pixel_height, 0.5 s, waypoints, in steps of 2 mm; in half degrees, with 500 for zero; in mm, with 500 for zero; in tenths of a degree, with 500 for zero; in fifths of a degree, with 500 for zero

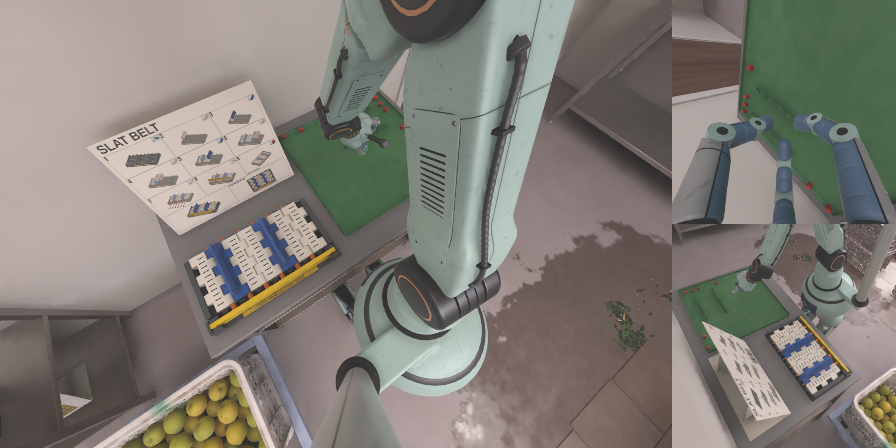R 88 537 516, 35 77 53, -78 55 -28, 27, tips 0 -21 146, 19 10 147, -19 11 147. Base. Head -34 68. Camera 1481, 0 92 38, 100 0 0

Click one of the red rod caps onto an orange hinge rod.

R394112471502473466501t500499500i500500500m500500500 B500499500 E501500
